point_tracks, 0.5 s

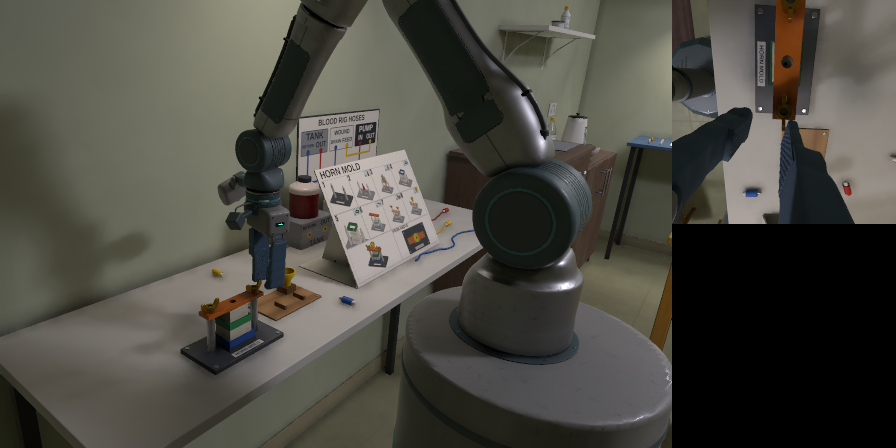R -144 100 981, -6 94 34, -62 -30 73, 36. Base. Camera 542, 5 -94 -33
0: (261.7, 216.0, 0.940)
1: (268.4, 279.8, 0.961)
2: (253.8, 269.0, 1.001)
base: (0.000, 0.000, 0.000)

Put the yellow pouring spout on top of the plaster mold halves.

0: (261.2, 212.8, 0.945)
1: (269.1, 276.6, 0.963)
2: (254.4, 266.6, 1.004)
